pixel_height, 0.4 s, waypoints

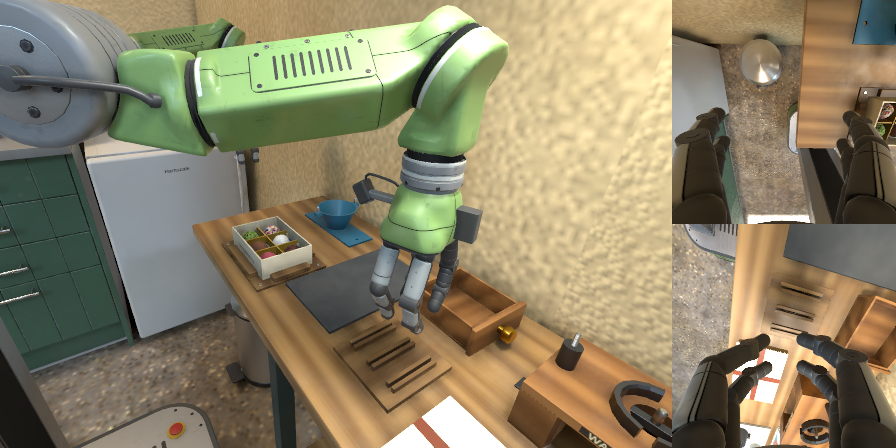R 97 260 313, 0 100 -2, 63 1 77, 29, tips 18 -23 147, 18 22 147, -18 23 147, -18 -22 147. L -249 230 870, 1 100 0, 56 -1 -83, 126, tips 18 74 147, 18 -74 147, -18 -74 147, -18 74 147. Base. Camera 388, 1 45 89, 100 -3 0

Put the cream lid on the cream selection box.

R471378121501528500501t500500500i500500500m500500500r500500500 L237151157500500501500 B500500500
